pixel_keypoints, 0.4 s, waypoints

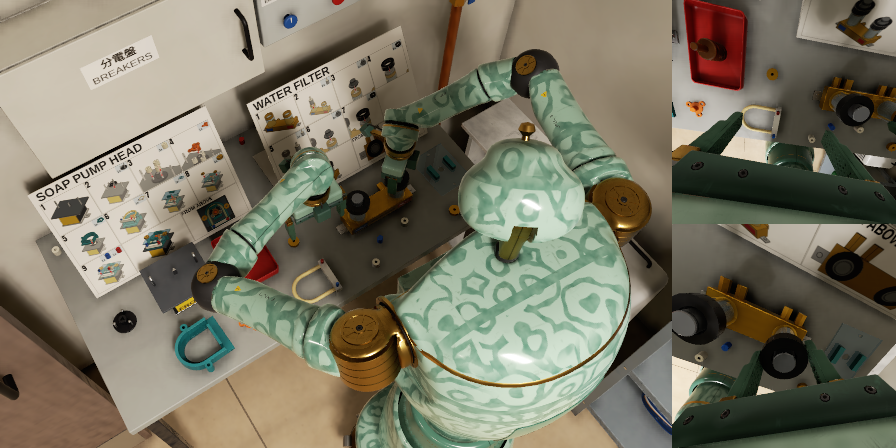R 143 -109 1647, 2 48 88, 33 -83 44, 57. L -43 -4 1525, 2 47 88, 87 -44 22, 110. Base. Camera 1502, -2 -47 -88

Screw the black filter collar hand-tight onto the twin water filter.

R562387499549444503569418496 L477455500505477500454515500 B500500500
